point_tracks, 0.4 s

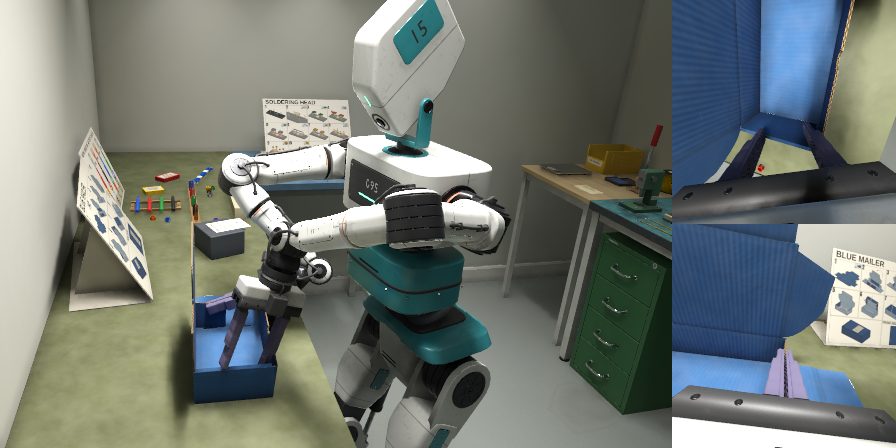R -283 191 1347, -95 31 -5, -18 -39 91, 2. L -177 267 1128, -36 92 14, 81 23 54, 70. Base. Camera 1564, 6 -93 -36
0: (261.6, 289.5, 1.354)
1: (211.6, 308.5, 1.337)
2: (211.7, 303.5, 1.357)
10: (264.8, 305.8, 1.111)
11: (263.7, 364.4, 1.153)
12: (221.8, 359.4, 1.104)
base: (0.000, 0.000, 0.000)

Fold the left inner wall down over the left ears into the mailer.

0: (260.6, 291.9, 1.355)
1: (211.1, 311.3, 1.343)
2: (211.3, 306.6, 1.361)
10: (253.6, 314.2, 1.103)
11: (265.3, 368.3, 1.156)
12: (221.7, 372.5, 1.112)
